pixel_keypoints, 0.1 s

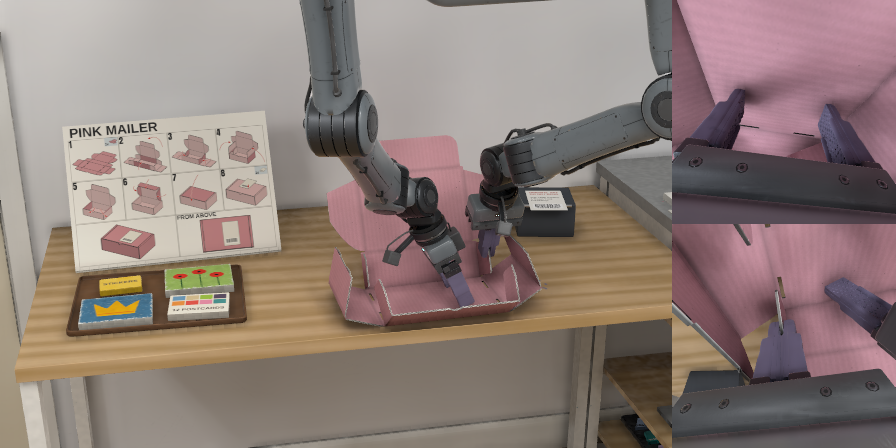R 286 45 1936, -5 73 68, -98 10 -17, 3. L 227 122 1904, 42 81 41, -20 -36 91, 80. Base. Camera 1585, -2 -93 -37

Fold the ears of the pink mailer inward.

R662484492660555491646557490 L595526500611585502628621499 B500500500
